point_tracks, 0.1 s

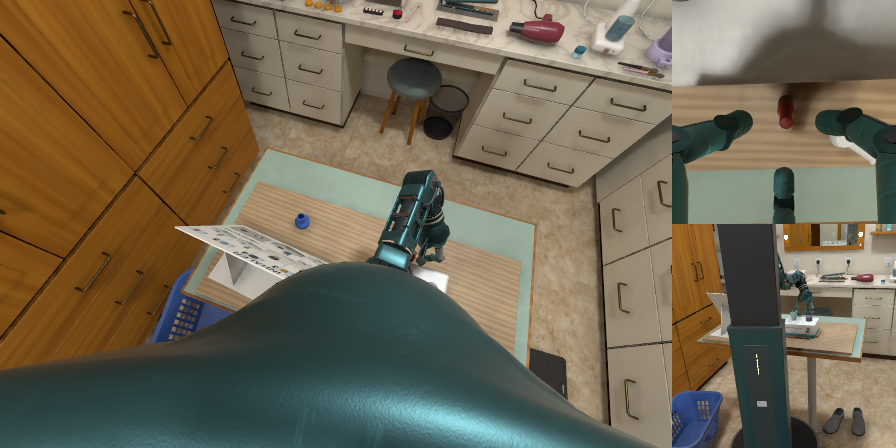R 235 67 856, 0 45 89, -62 -70 36, 58, tips 0 -37 152, 32 19 152, -32 18 152. Base. Head 9 63. Camera 894, 0 -46 -89
0: (428.9, 228.1, 0.750)
1: (427.3, 256.6, 0.843)
2: (407.7, 236.9, 0.870)
3: (0.000, -0.037, 0.152)
4: (0.032, 0.019, 0.152)
5: (-0.032, 0.018, 0.152)
base: (0.000, 0.000, 0.000)
head: (0.150, 1.098)

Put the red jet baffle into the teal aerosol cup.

0: (429.2, 228.2, 0.749)
1: (427.4, 256.7, 0.842)
2: (407.8, 236.9, 0.870)
